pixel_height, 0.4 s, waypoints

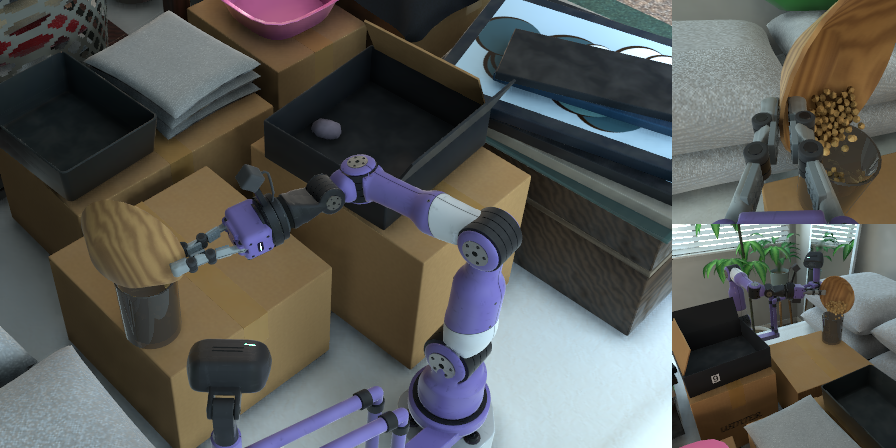R -171 997 898, -87 13 -47, -48 -8 87, 5. Camera 1383, 2 72 70, 100 -3 0

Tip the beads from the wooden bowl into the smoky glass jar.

R179257386490503504495
